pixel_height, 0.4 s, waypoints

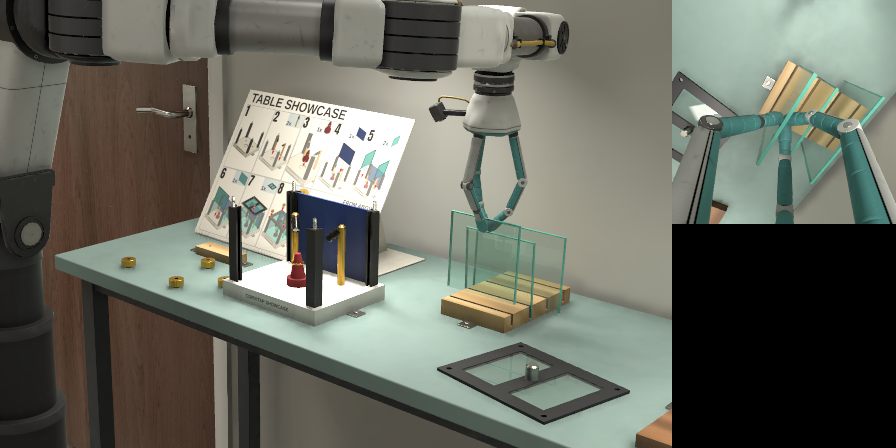R 236 482 1641, 0 100 0, 67 0 74, 0, tips 0 -7 199, 4 4 199, -4 4 199. Base. Camera 637, 0 28 96, 100 -1 0

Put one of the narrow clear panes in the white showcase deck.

R446177225501551498543t500527488i470480482m530480482 B500500500
